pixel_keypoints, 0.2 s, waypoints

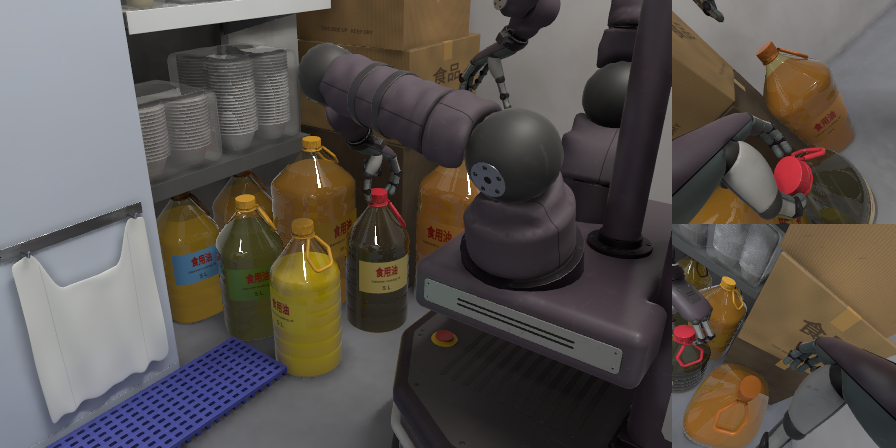R 363 -300 1475, 2 91 42, -63 -31 71, 114, tips 15 -24 137, 21 109 141, 4 109 141, -13 110 136, -28 111 118. L 106 -76 1485, 0 90 43, -71 31 -63, 58, tips 15 -6 140, 24 -78 141, 7 -79 141, -9 -33 66, -23 -33 59. Camera 912, -2 -91 -42

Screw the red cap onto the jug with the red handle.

R651240500t500500500 L543384499537461497547445502t500499500i500500500m500499500r500502503l500502503
